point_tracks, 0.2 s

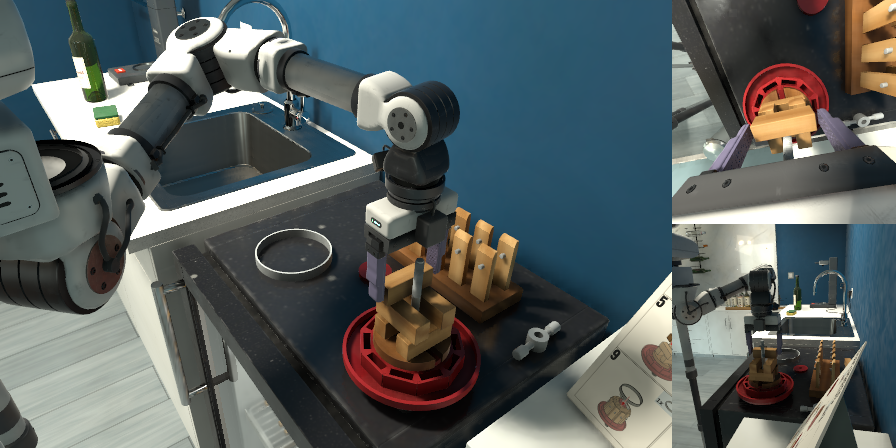R 93 70 667, 0 84 55, 82 -32 48, 90. Base. Camera 568, 0 -84 -54
0: (412.2, 197.4, 0.602)
1: (372.8, 291.3, 0.641)
2: (434.8, 260.9, 0.694)
base: (0.000, 0.000, 0.000)

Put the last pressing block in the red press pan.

0: (412.3, 189.6, 0.597)
1: (372.5, 284.5, 0.637)
2: (435.0, 254.5, 0.689)
